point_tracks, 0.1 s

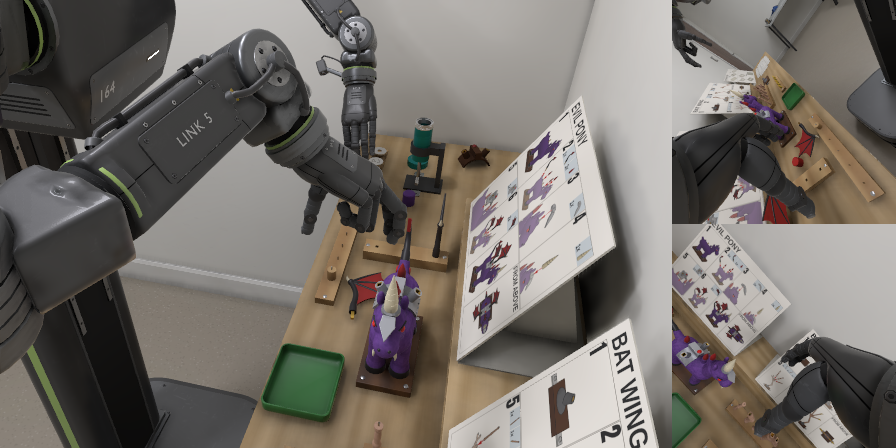R 15 5 639, -2 79 62, 100 6 -5, 78, tips 13 -7 104, 20 82 105, 5 86 105, -9 34 55, -18 33 50. L 41 -147 1122, 16 80 58, 17 -60 78, 81, tips 13 10 103, 18 -89 104, 3 -89 105, -11 -90 102, -24 -88 86. Base. Camera 796, 2 -79 -62
0: (352.7, 130.2, 0.565)
1: (304.2, 224.9, 0.641)
2: (393.8, 230.0, 0.637)
3: (0.013, -0.007, 0.104)
4: (0.020, 0.082, 0.105)
5: (0.005, 0.086, 0.105)
6: (-0.009, 0.034, 0.055)
7: (-0.018, 0.033, 0.050)
10: (347.1, 88.3, 1.051)
11: (359.7, 133.8, 1.161)
12: (352.4, 160.3, 1.082)
13: (0.013, 0.010, 0.103)
14: (0.018, -0.089, 0.104)
15: (0.003, -0.089, 0.105)
16: (-0.011, -0.090, 0.102)
17: (-0.024, -0.088, 0.086)
base: (0.000, 0.000, 0.000)

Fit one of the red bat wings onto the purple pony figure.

0: (350.6, 141.5, 0.606)
1: (314.3, 229.7, 0.682)
2: (380.1, 233.5, 0.679)
3: (0.013, 0.006, 0.104)
4: (0.020, 0.070, 0.105)
5: (0.005, 0.074, 0.105)
10: (347.1, 88.4, 1.051)
11: (359.7, 133.9, 1.161)
12: (352.4, 160.3, 1.082)
17: (-0.024, -0.088, 0.085)
